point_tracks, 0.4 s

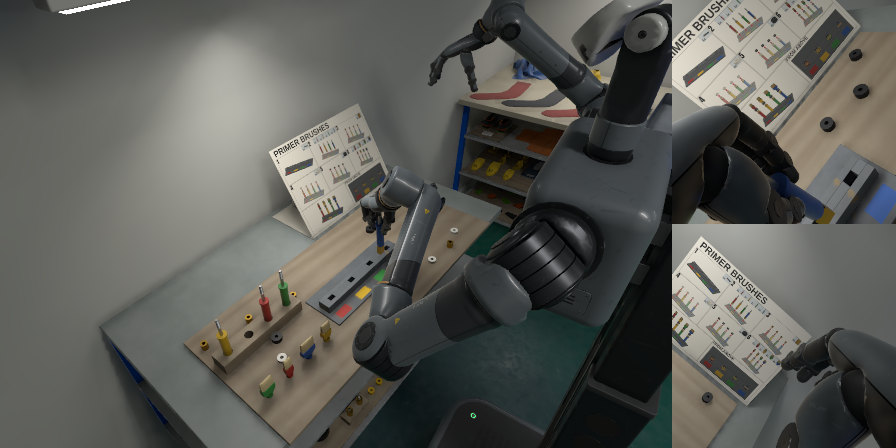R 319 -383 1164, 6 78 63, -81 -33 48, 96, tips 17 -13 122, 29 106 123, 6 107 125, -18 107 121. L 118 7 1121, 7 78 63, 48 53 -70, 12, tips 17 -32 123, 25 -60 125, 6 -61 125, -13 -42 57. Camera 875, -6 -78 -63
0: (457.4, 36.2, 1.088)
1: (472.6, 86.2, 1.136)
2: (432.4, 78.9, 1.192)
3: (0.017, -0.013, 0.122)
4: (0.029, 0.106, 0.123)
5: (0.006, 0.107, 0.125)
6: (-0.018, 0.107, 0.121)
10: (379.8, 188.1, 1.045)
11: (383.1, 229.1, 1.110)
12: (376.5, 222.7, 1.132)
13: (0.017, -0.032, 0.123)
14: (0.025, -0.060, 0.125)
15: (0.006, -0.061, 0.125)
16: (-0.013, -0.042, 0.057)

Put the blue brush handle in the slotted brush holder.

0: (457.5, 36.2, 1.089)
1: (472.7, 86.2, 1.136)
2: (432.5, 79.0, 1.192)
10: (389.0, 182.1, 1.089)
11: (390.4, 220.6, 1.158)
12: (386.3, 216.8, 1.172)
13: (0.018, -0.047, 0.119)
14: (0.024, -0.054, 0.122)
15: (0.006, -0.052, 0.121)
16: (-0.013, -0.041, 0.057)
